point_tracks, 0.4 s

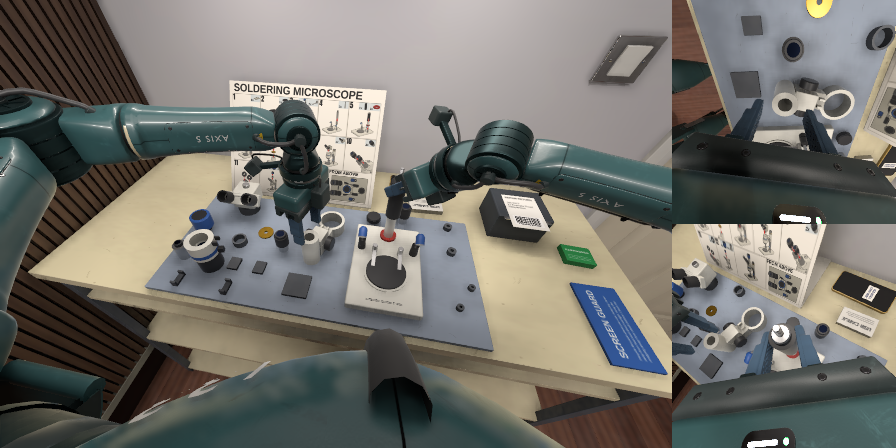R 125 -72 510, -36 7 93, 85 -38 36, 31. L -57 7 517, 0 70 72, 43 -65 63, 56. Base. Head 10 46. Camera 1342, 0 -70 -72
0: (443.2, 171.2, 0.399)
1: (387.8, 191.1, 0.501)
2: (407.3, 182.7, 0.519)
10: (301.1, 177.6, 0.431)
11: (315.8, 214.7, 0.541)
12: (296.8, 239.5, 0.493)
base: (0.000, 0.000, 0.000)
head: (0.173, 0.802)

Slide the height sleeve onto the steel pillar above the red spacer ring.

0: (441.7, 176.1, 0.405)
1: (393.6, 192.3, 0.513)
2: (401.2, 189.0, 0.521)
10: (301.3, 177.6, 0.431)
11: (315.9, 214.6, 0.541)
12: (296.9, 239.5, 0.493)
head: (0.171, 0.801)
